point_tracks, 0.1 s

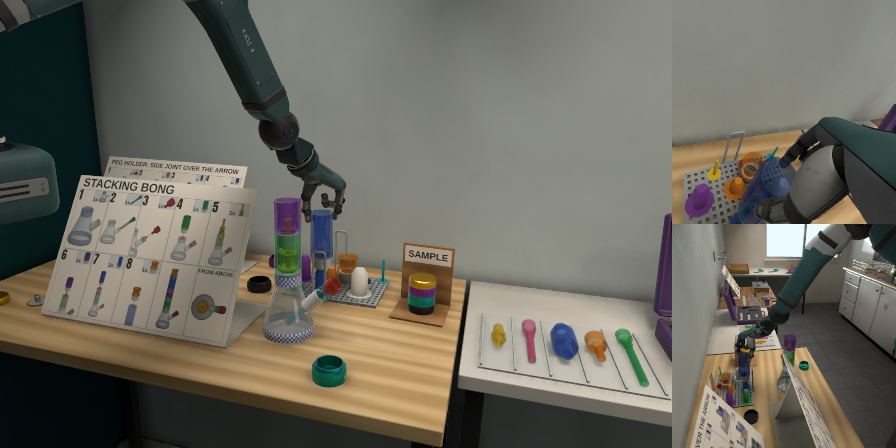R -29 -19 1086, -11 85 51, 93 -10 37, 29, tips 15 16 125, 15 75 125, 7 44 67. Base. Camera 466, 2 -96 -27
0: (327.5, 163.9, 1.024)
1: (311.2, 215.3, 1.077)
2: (332.1, 213.2, 1.095)
3: (0.015, 0.016, 0.125)
4: (0.015, 0.075, 0.125)
5: (0.007, 0.044, 0.067)
base: (0.000, 0.000, 0.000)

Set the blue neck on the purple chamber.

0: (323.6, 143.1, 1.013)
1: (313.1, 194.8, 1.075)
2: (327.7, 192.6, 1.087)
3: (0.015, 0.028, 0.123)
4: (0.016, 0.063, 0.123)
5: (0.007, 0.044, 0.065)
